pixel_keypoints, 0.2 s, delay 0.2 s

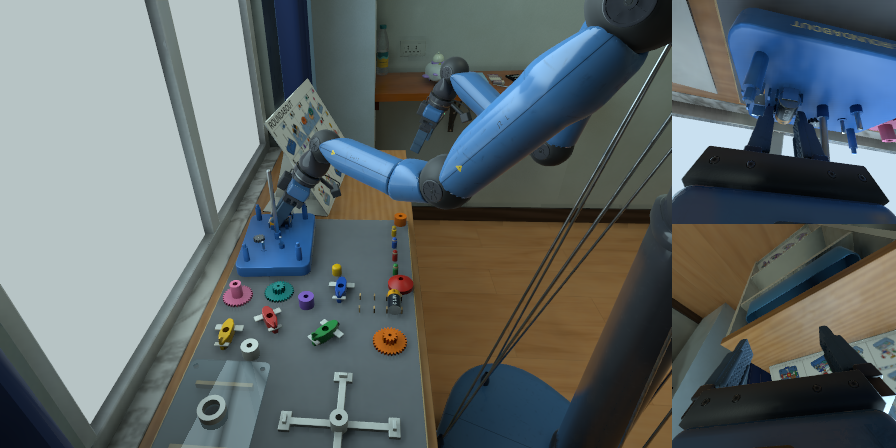R 256 -248 1272, -27 71 65, -44 51 -74, 94. L -144 -21 1060, -54 69 48, -2 56 -83, 30. Base. Camera 1502, -4 -83 -55

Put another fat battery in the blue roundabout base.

R600338457582386444581402461 L477414457 B500500500
